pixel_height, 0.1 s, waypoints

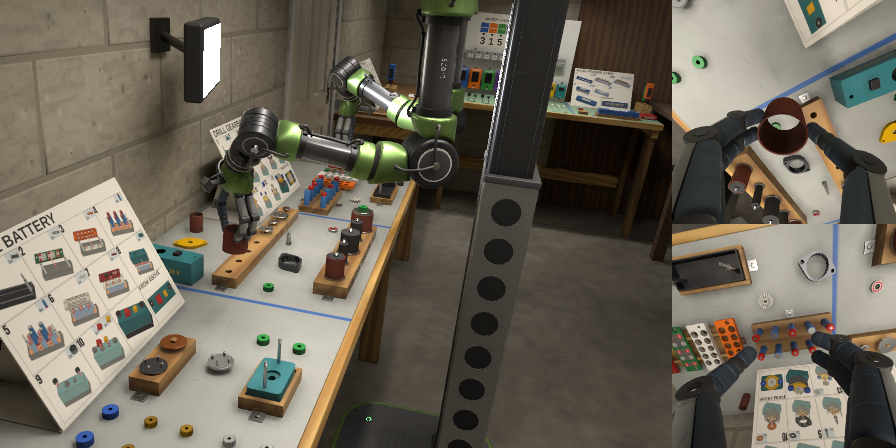R 66 439 1848, 0 100 0, -29 0 -96, 60, tips 0 -39 145, 12 38 147, -12 38 147. L -179 484 1169, 0 100 -1, -68 0 73, 45, tips 0 32 145, 12 -29 146, -12 -32 147. Base. Camera 648, 3 36 93, 100 -8 0

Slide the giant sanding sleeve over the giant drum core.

R345142209500501499499t500501500i500500500m500500500 L253219163501513499485t500487497i500507498m500512498 B500500500
